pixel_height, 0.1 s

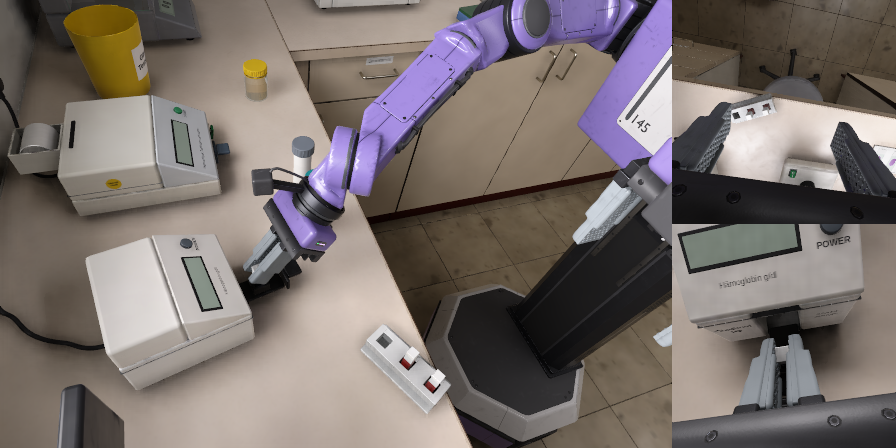R -63 512 327, -57 76 -31, -48 0 88, 12. L 284 285 194, 0 100 0, 31 0 -95, 94. Camera 573, 7 77 63, 100 -9 0

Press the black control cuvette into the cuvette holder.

R258270059500500500489 L631276287
